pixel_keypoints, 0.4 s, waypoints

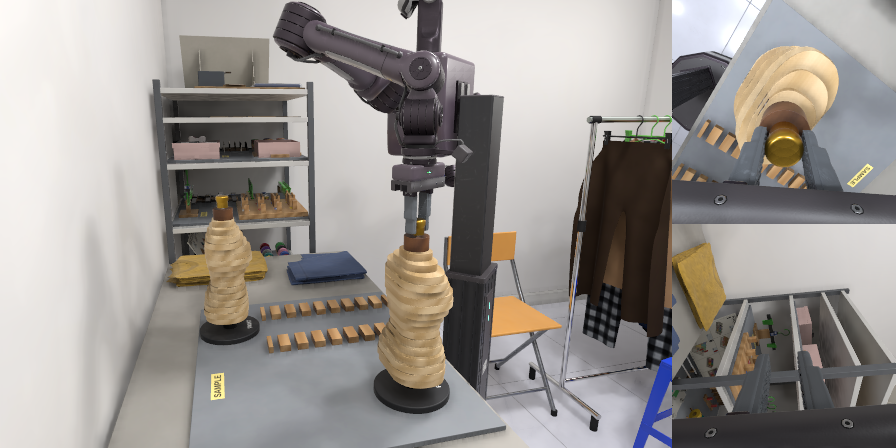R 228 -178 1700, -100 0 4, -1 -97 -23, 24. L 158 3 887, 1 97 23, -71 16 -68, 31. Base. Camera 580, 0 -97 -23

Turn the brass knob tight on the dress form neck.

R592427500559436500560419500 L582409500569505492590497508 B500500500
